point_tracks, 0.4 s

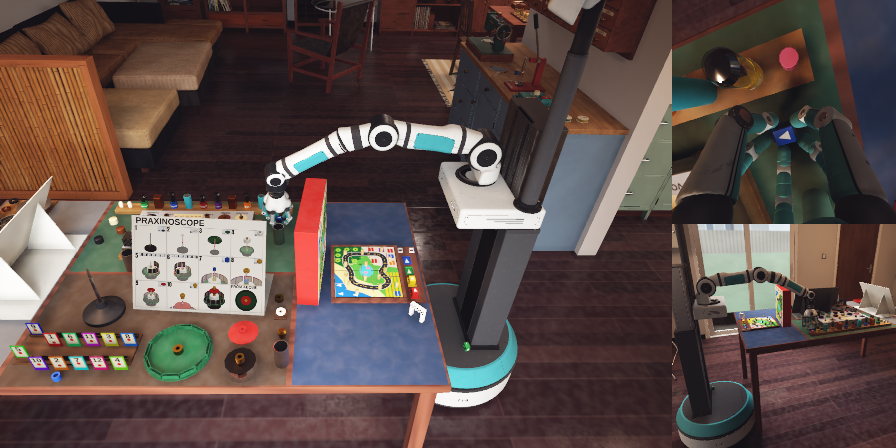R -229 -23 1804, -5 61 79, 32 76 -57, 34, tips 0 -24 146, 24 -8 146, 15 20 146, -15 21 146, -24 -8 147. Base. Camera 1880, 2 -80 -60
0: (276.0, 197.5, 1.710)
1: (276.1, 212.2, 1.820)
2: (279.4, 222.3, 1.789)
3: (0.000, -0.024, 0.146)
4: (0.024, -0.008, 0.146)
5: (0.015, 0.020, 0.146)
6: (-0.015, 0.021, 0.146)
7: (-0.024, -0.008, 0.147)
base: (0.000, 0.000, 0.000)

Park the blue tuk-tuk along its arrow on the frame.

0: (276.0, 197.9, 1.711)
1: (276.4, 213.7, 1.818)
2: (278.9, 221.5, 1.794)
3: (0.000, -0.017, 0.146)
4: (0.017, -0.006, 0.147)
5: (0.011, 0.015, 0.146)
6: (-0.012, 0.016, 0.146)
7: (-0.021, -0.007, 0.147)
